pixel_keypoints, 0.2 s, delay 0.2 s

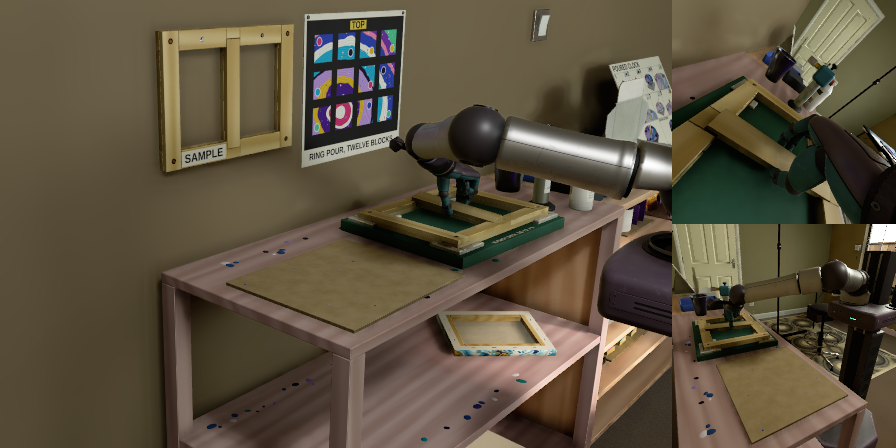R 271 -42 1875, 12 87 48, 68 -43 60, 30, tips 15 23 124, 24 68 125, 6 68 125, -10 43 56, -22 42 51. Base. Camera 584, 3 -95 -31

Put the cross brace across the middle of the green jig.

R616400505610478501619471498t502523493i498488497m499488495r500499500l500500500 B500500500
